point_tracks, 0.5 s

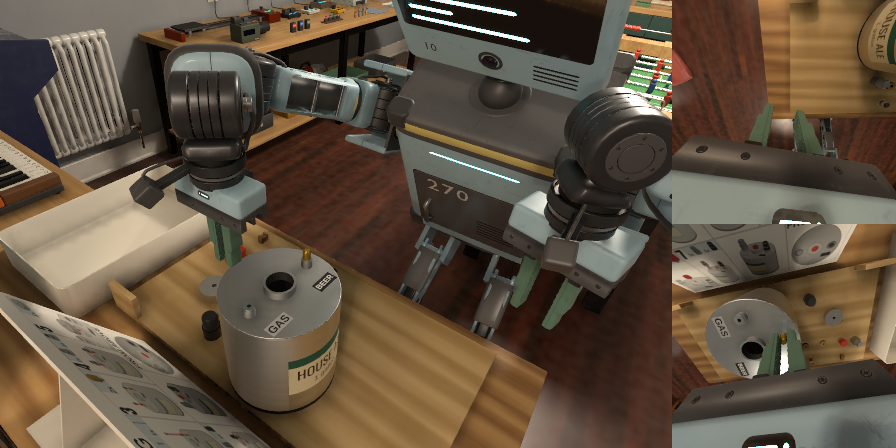R -146 39 576, -5 79 61, -83 -37 41, 10. L 230 94 487, -5 80 60, -63 -49 60, 30. Base. Camera 1432, 5 -79 -61
0: (216.7, 175.6, 0.503)
1: (235.2, 256.4, 0.570)
2: (218.9, 247.5, 0.582)
10: (576.6, 220.9, 0.414)
11: (516.2, 292.0, 0.501)
12: (556.1, 318.4, 0.472)
base: (0.000, 0.000, 0.000)

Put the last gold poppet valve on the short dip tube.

0: (235.1, 198.9, 0.451)
1: (249.5, 283.5, 0.519)
2: (237.2, 276.4, 0.527)
10: (577.0, 221.1, 0.414)
11: (516.4, 292.2, 0.501)
12: (556.3, 318.6, 0.471)
